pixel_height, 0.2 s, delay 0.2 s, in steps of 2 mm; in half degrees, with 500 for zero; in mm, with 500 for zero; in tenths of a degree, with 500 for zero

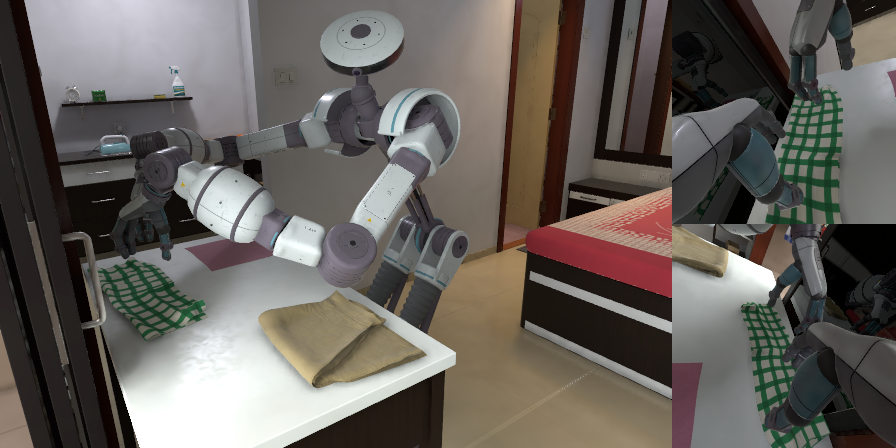R -538 401 1277, 0 100 0, 0 0 -100, 88, tips 21 4 153, 30 112 155, 6 112 155. L -485 402 1093, -1 100 1, 95 1 -31, 89, tips 22 -3 153, 30 -113 155, 6 -113 155. Base. Camera 1394, -1 30 95, 100 3 0

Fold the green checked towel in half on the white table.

R155237488498469502501t500500500i500499500m500500500 L128257489497524503501t500501500i500500500m500500500 B500500500
